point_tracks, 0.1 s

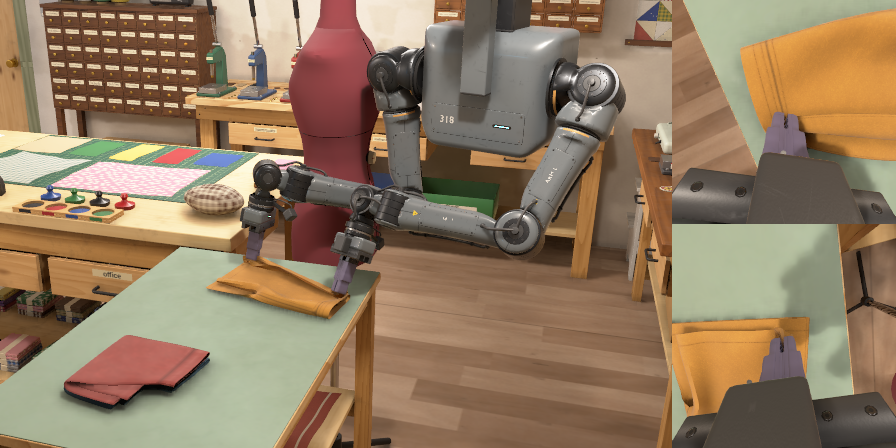R -211 77 1986, -20 95 24, 33 -17 93, 2. L 9 147 1803, -32 94 -7, -63 -16 76, 2. Base. Camera 795, 1 -94 -35
0: (260.1, 208.2, 1.957)
1: (250.0, 254.2, 1.975)
2: (253.7, 252.4, 1.996)
10: (355.5, 237.5, 1.812)
11: (335.7, 285.7, 1.812)
12: (341.8, 287.8, 1.795)
base: (0.000, 0.000, 0.000)

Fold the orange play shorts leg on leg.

0: (260.1, 206.9, 1.956)
1: (249.9, 252.8, 1.975)
2: (253.3, 251.2, 1.994)
10: (355.3, 236.8, 1.811)
11: (336.0, 285.1, 1.810)
12: (341.6, 287.0, 1.794)
